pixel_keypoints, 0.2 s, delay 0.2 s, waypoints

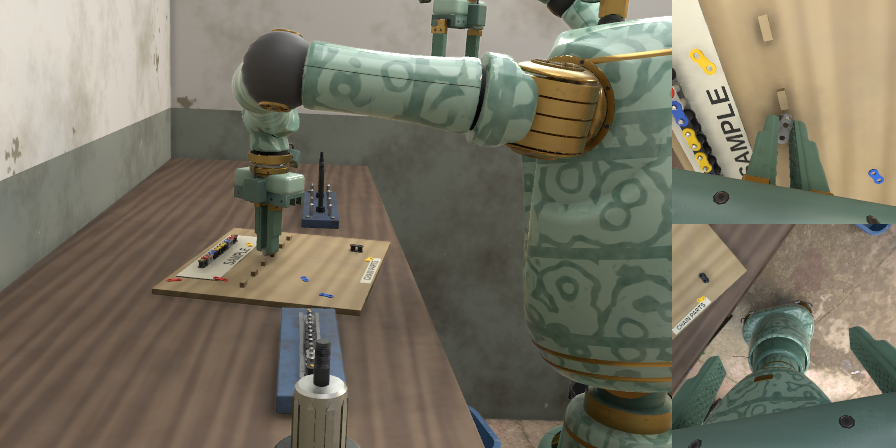R 210 -271 1317, -4 97 23, 59 -16 79, 110. L -112 33 1216, -5 97 23, 81 17 -56, 11. Camera 1205, 5 -97 -23

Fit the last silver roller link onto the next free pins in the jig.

R622165500599270500634271499 L438397453443513456429508453
